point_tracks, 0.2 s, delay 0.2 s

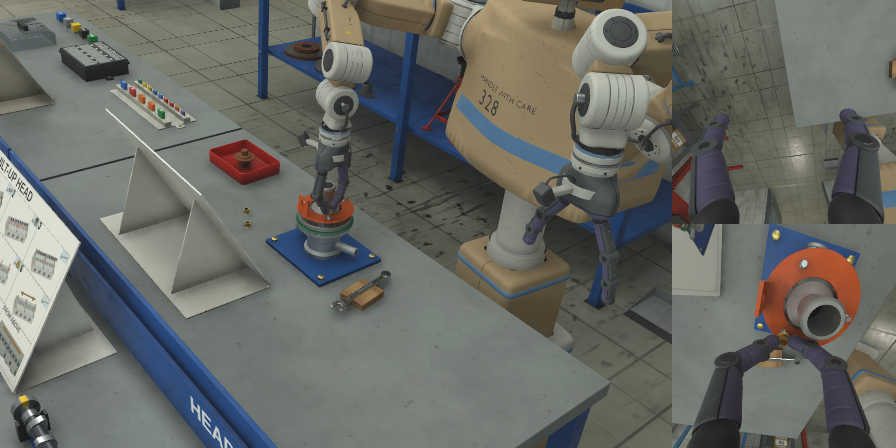R -13 -38 1580, -6 84 53, 64 -38 67, 8, tips 0 -13 146, 0 11 147. L 313 53 1040, -6 84 53, -50 -49 72, 126, tips 0 75 146, 0 -74 147. Base. Camera 961, 6 -84 -53
0: (332.4, 152.1, 1.516)
1: (324.4, 206.8, 1.571)
2: (333.1, 201.9, 1.589)
3: (0.000, -0.013, 0.146)
4: (0.000, 0.011, 0.147)
10: (587.9, 184.9, 0.975)
11: (530.1, 235.1, 1.092)
12: (607.5, 292.2, 0.987)
13: (0.000, 0.075, 0.146)
14: (0.000, -0.074, 0.147)
base: (0.000, 0.000, 0.000)

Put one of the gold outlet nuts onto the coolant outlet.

0: (332.1, 156.5, 1.521)
1: (325.4, 210.2, 1.578)
2: (331.7, 206.7, 1.592)
3: (0.000, -0.002, 0.142)
4: (0.000, -0.003, 0.140)
10: (587.5, 184.8, 0.976)
11: (529.8, 235.1, 1.092)
12: (607.2, 292.2, 0.987)
